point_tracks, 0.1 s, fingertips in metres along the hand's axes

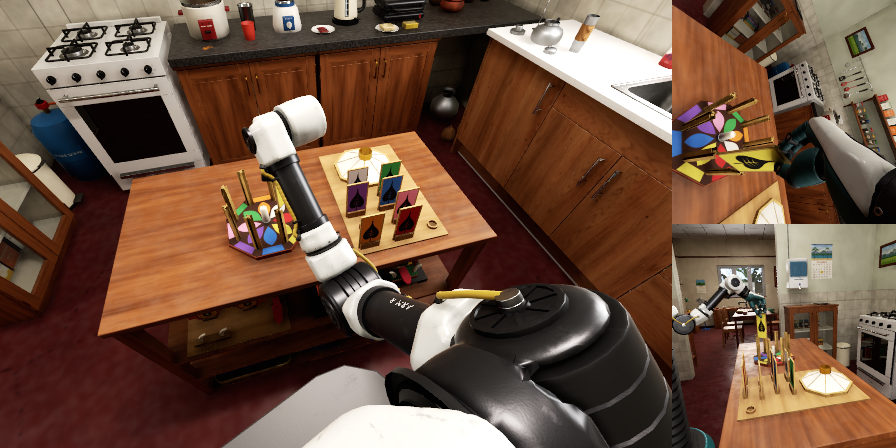R -133 -149 715, 13 28 95, -88 -41 24, 0, tips 15 38 124, 24 53 126, 6 54 125, -10 43 56, -22 41 51. Base. Head -35 50. Camera 1542, 0 -64 -77
0: (261.2, 132.1, 0.601)
1: (282.9, 162.3, 0.713)
2: (275.9, 159.3, 0.717)
3 thumb: (0.015, 0.038, 0.124)
4 index: (0.024, 0.053, 0.126)
5 middle: (0.006, 0.054, 0.125)
6 ring: (-0.010, 0.043, 0.056)
7 little: (-0.022, 0.041, 0.051)
base: (0.000, 0.000, 0.000)
head: (-0.615, 0.874)

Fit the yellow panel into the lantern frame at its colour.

0: (261.7, 134.4, 0.605)
1: (283.1, 164.0, 0.717)
2: (276.1, 161.0, 0.722)
3 thumb: (0.017, 0.055, 0.118)
4 index: (0.022, 0.044, 0.122)
5 middle: (0.005, 0.046, 0.121)
7 little: (-0.021, 0.041, 0.051)
